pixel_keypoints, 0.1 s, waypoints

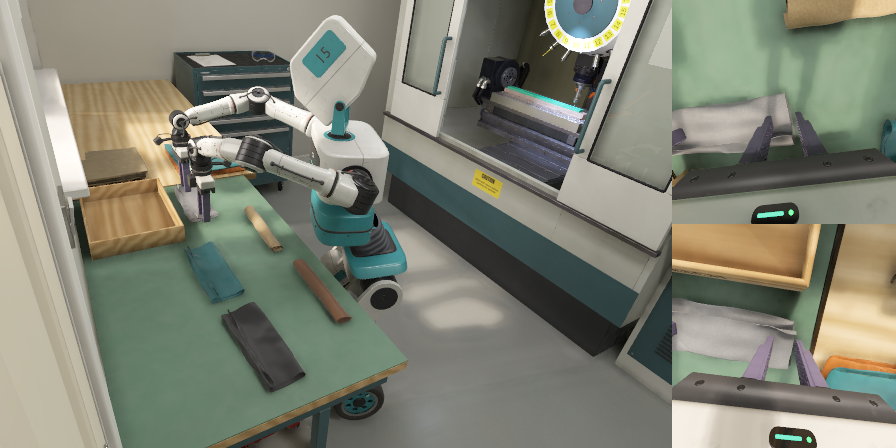R -578 -145 1756, -6 88 47, -50 -43 75, 39. L -459 -33 1588, -11 83 55, 49 53 -69, 42. Base. Camera 837, 8 -85 -51

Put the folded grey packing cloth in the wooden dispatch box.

R347398500352446503348439498 L367440500370490502366479498 B500500500
